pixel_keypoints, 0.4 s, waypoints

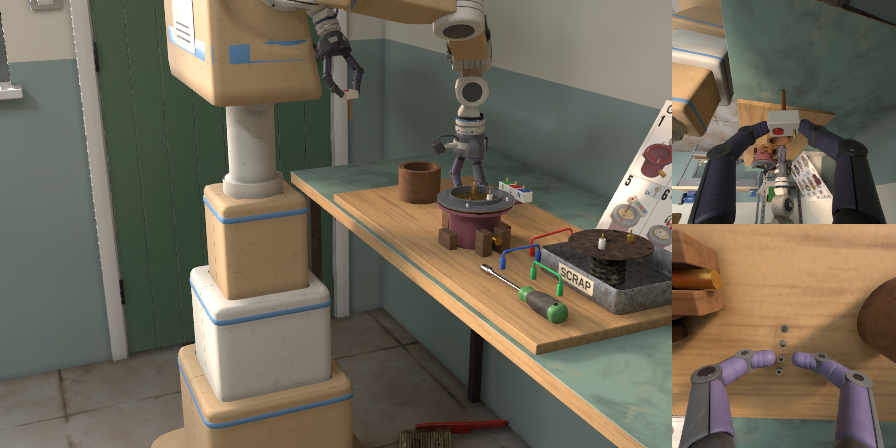R 278 -52 1737, 1 94 33, -37 -30 88, 16, tips 0 -17 130, 0 15 130. L 30 -332 2029, 30 95 -7, 80 -21 56, 31, tips 0 24 146, 0 -23 146. Base. Camera 591, -1 -94 -34

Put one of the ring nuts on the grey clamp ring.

R631385501635472500625464503t500500500i500501501 L497232500517297498505300502t500489496i500516494 B500501500
